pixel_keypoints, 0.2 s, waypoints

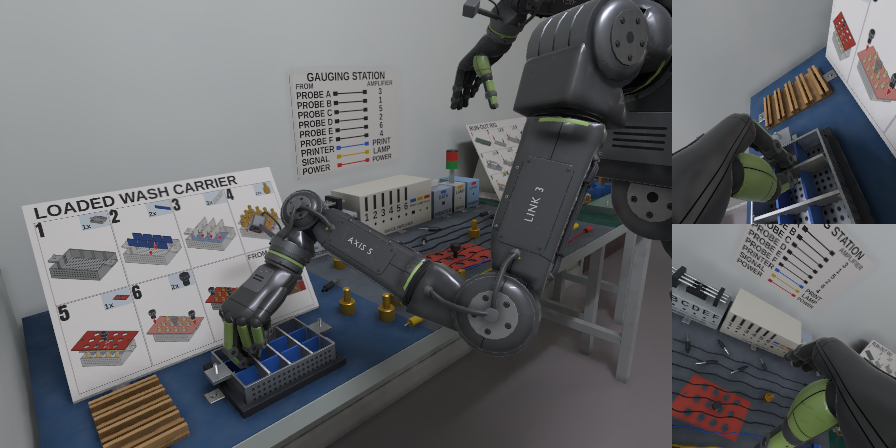R 295 -257 907, 6 96 28, -39 -24 89, 96, tips 15 -12 123, 21 106 124, 4 106 125, -13 107 122, -28 104 102. L -128 193 622, -1 97 25, 69 -18 70, 0, tips 15 -38 125, 23 -50 126, 6 -53 125, -10 -43 56, -22 -41 51. Base. Camera 394, -6 -96 -29

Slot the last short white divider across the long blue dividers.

R637230500 L410586504420693506406703501t505483494i499503499m499506497r500501500l501500501 B500500500
